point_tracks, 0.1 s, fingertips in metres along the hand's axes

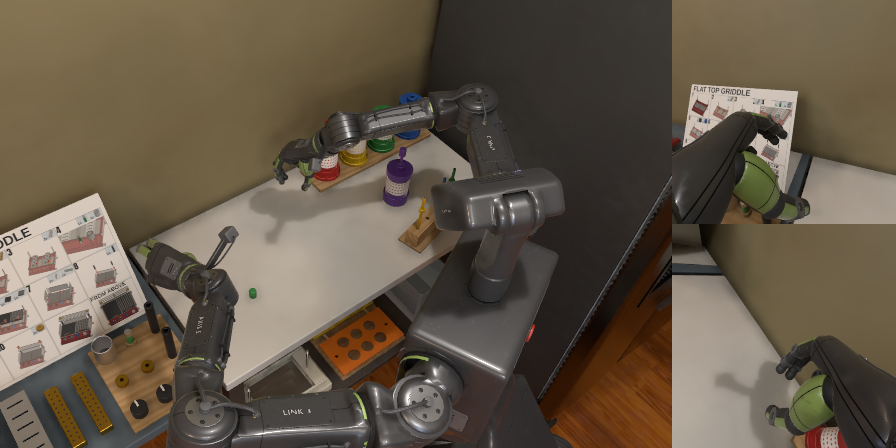R -101 -101 1597, -9 65 75, -90 -37 22, 41, tips 14 19 125, 24 75 126, 6 75 125, -10 40 66, -21 39 60. L -324 65 1336, -13 1 99, 91 39 12, 80, tips 15 1 124, 23 -94 125, 6 -94 125, -10 -40 66, -22 -39 60. Base. Camera 2148, 5 -66 -75
0: (295.2, 143.6, 1.507)
1: (304.3, 185.4, 1.591)
2: (281.7, 176.2, 1.604)
3 thumb: (0.014, 0.019, 0.125)
4 index: (0.024, 0.075, 0.126)
5 middle: (0.006, 0.075, 0.125)
6 ring: (-0.010, 0.040, 0.066)
7 little: (-0.021, 0.039, 0.060)
10: (166.3, 257.9, 1.217)
11: (196.8, 265.0, 1.342)
12: (149.8, 245.7, 1.330)
13 thumb: (0.015, 0.001, 0.124)
14 index: (0.023, -0.094, 0.125)
15 middle: (0.006, -0.094, 0.125)
16 ring: (-0.010, -0.040, 0.066)
17 little: (-0.022, -0.039, 0.060)
base: (0.000, 0.000, 0.000)

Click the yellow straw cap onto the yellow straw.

0: (283.7, 166.8, 1.483)
1: (293.7, 207.7, 1.567)
2: (270.4, 199.1, 1.578)
3 thumb: (0.015, 0.019, 0.125)
4 index: (0.024, 0.074, 0.125)
5 middle: (0.006, 0.074, 0.125)
10: (166.2, 258.0, 1.217)
11: (196.9, 265.1, 1.342)
12: (149.6, 245.7, 1.330)
14 index: (0.024, -0.095, 0.125)
15 middle: (0.006, -0.095, 0.125)
17 little: (-0.021, -0.039, 0.059)
